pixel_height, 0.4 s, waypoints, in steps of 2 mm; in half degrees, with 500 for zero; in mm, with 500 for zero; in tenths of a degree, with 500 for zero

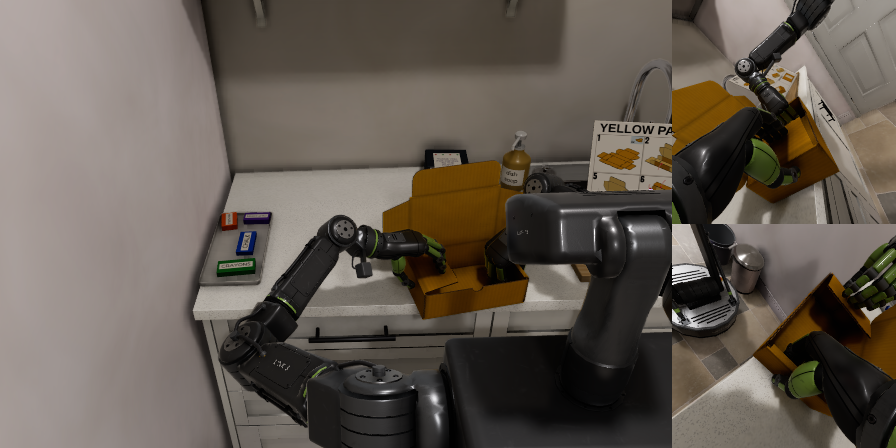R 357 816 944, 21 97 8, -91 23 -35, 3, tips 19 37 124, 24 56 124, 4 54 122, -12 51 120, -27 57 109. L 157 754 899, 44 89 9, -88 45 -17, 54, tips 15 -12 124, 21 -82 125, 4 -81 125, -12 -82 122, -27 -84 109. Base. Camera 1744, -2 56 82, 100 4 0

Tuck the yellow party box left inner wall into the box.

R510286455499499499497t502538480i496482492m500499499r500499500 L426278488493500533501t500500500i500500501m500499500r500500500l500500500 B500500500
